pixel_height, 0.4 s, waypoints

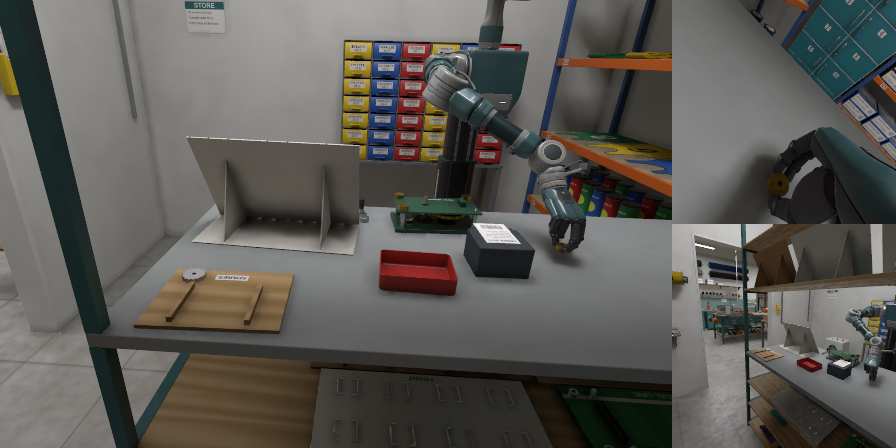R 573 421 892, 0 100 0, 18 0 -98, 20, tips 14 28 124, 24 63 125, 6 62 125, -11 43 56, -22 42 51. Base. Camera 455, 1 39 92, 100 -2 0

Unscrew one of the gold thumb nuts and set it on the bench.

R559250016500500500485t501504499i499497499m500499500r500499502l501499502 B500500500
